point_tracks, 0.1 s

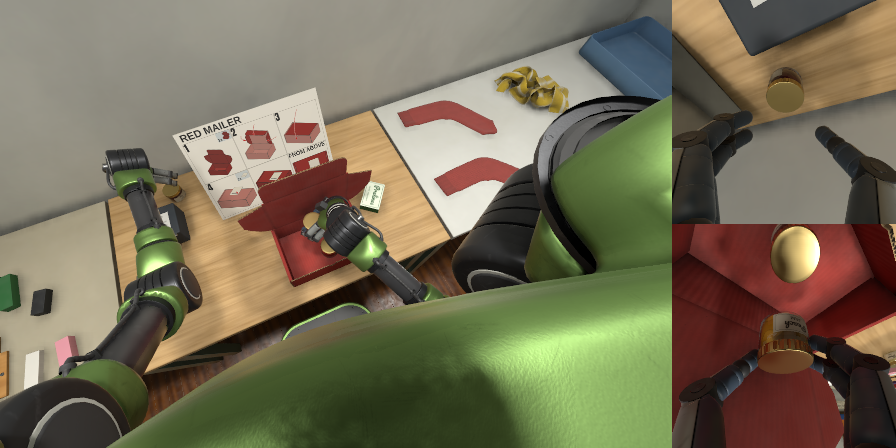R -65 -7 806, -50 16 85, -34 87 -36, 48, tips 0 -32 145, 12 34 146, -12 31 146. L -552 -140 895, 2 1 100, -100 -5 2, 69, tips 0 44 145, 12 -42 146, -12 -42 146. Base. Camera 885, 0 -39 -92
0: (332.9, 212.4, 0.703)
1: (316.3, 210.3, 0.818)
2: (307.3, 230.9, 0.793)
3: (0.000, -0.032, 0.145)
4: (0.012, 0.034, 0.146)
5: (-0.012, 0.031, 0.146)
10: (130.6, 170.9, 0.775)
11: (145.0, 177.7, 0.896)
12: (172.8, 179.1, 0.894)
13: (0.000, 0.044, 0.145)
14: (0.012, -0.042, 0.146)
15: (-0.012, -0.042, 0.146)
base: (0.000, 0.000, 0.000)

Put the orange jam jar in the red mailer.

0: (332.8, 218.7, 0.739)
1: (316.0, 217.9, 0.851)
2: (309.3, 233.6, 0.831)
3: (0.000, -0.016, 0.141)
4: (0.012, 0.021, 0.144)
5: (-0.012, 0.019, 0.144)
10: (136.8, 176.1, 0.798)
11: (150.0, 182.1, 0.919)
12: (177.2, 183.4, 0.917)
